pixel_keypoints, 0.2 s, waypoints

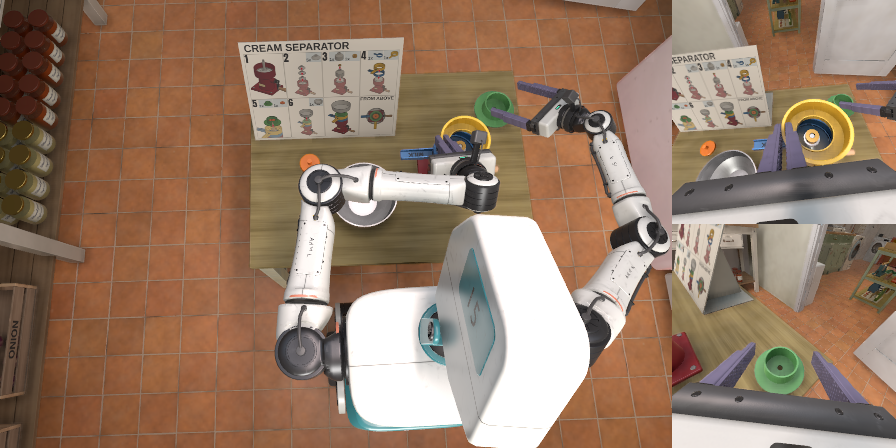R 482 -348 1261, -58 -44 68, 71 -69 16, 104. L 251 -195 1066, -8 -52 85, 99 -11 2, 7. Base. Camera 1979, 0 -23 -97

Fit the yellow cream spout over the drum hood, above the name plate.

R707331505 L617411518607379516599381516 B500500500
